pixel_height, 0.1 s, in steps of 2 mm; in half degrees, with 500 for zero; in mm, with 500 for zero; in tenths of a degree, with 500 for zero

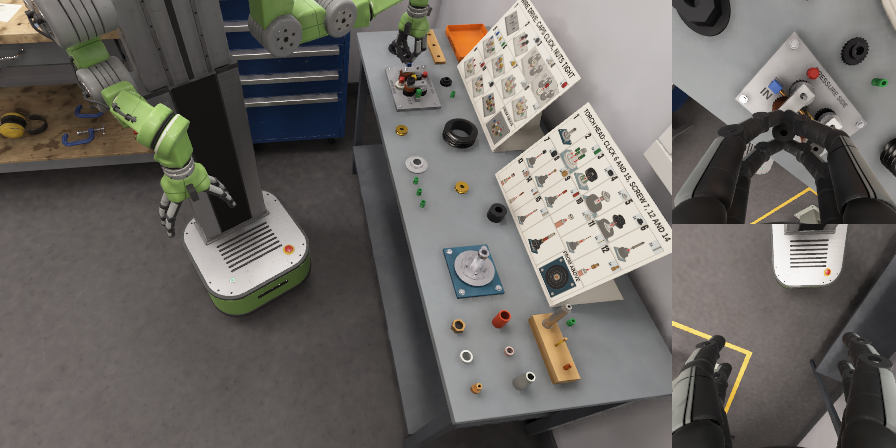R -293 796 553, 0 100 0, 83 0 55, 126, tips 18 -74 147, 18 74 147, -18 74 147, -18 -74 147. L 260 857 1231, 0 100 -1, 78 0 -63, 0, tips 19 5 146, 18 -6 145, -18 -6 146, -18 5 146. Base. Camera 1761, 2 83 55, 100 -2 0

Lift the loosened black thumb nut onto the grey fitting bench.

R198211483i500500500m500500500 L408054460500522500500t500488494i500517491m500518491r500483491 B500500500
